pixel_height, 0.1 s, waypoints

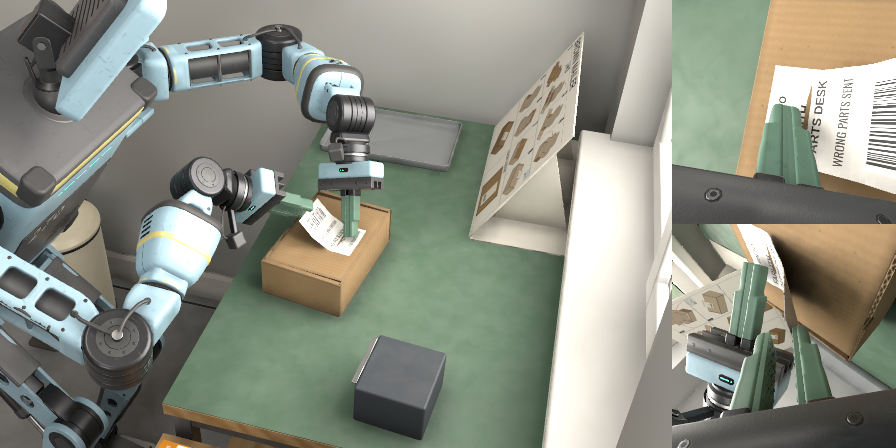R -43 914 1201, 80 49 34, -58 77 26, 15. L 43 954 1190, 1 77 -64, -85 35 40, 0. Base. Camera 1046, 1 62 78, 100 -2 0

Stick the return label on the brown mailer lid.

R302208131500500499504 L350231088501499499501 B500500500
